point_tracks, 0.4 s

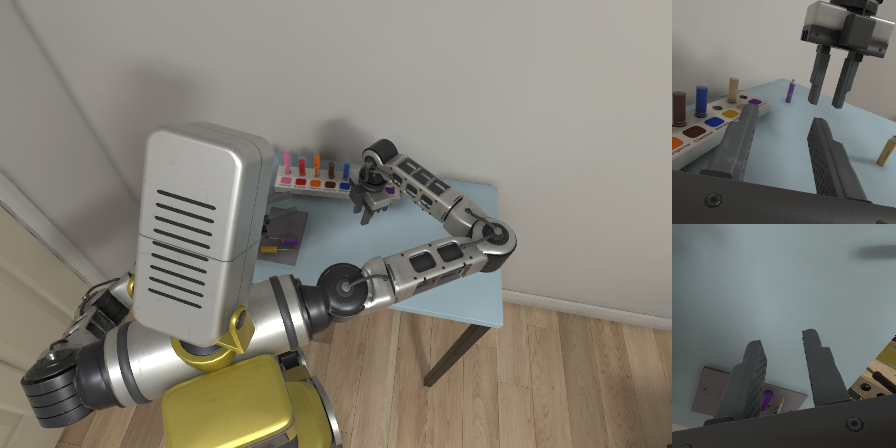R 65 -23 1066, -15 59 80, 45 76 -48, 30. L -116 -52 1046, 94 -27 20, 33 79 -51, 40. Base. Camera 999, 3 -55 -84
0: (370.5, 182.6, 0.971)
1: (355.9, 206.7, 1.078)
2: (365.1, 221.1, 1.054)
10: (241.5, 214.7, 1.022)
11: (292.0, 211.5, 1.031)
12: (285.4, 193.2, 1.061)
base: (0.000, 0.000, 0.000)

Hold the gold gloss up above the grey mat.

0: (399.2, 221.3, 0.936)
1: (378.8, 243.5, 1.040)
2: (389.5, 259.0, 1.017)
10: (241.5, 214.8, 1.022)
11: (292.1, 211.6, 1.031)
12: (285.5, 193.2, 1.061)
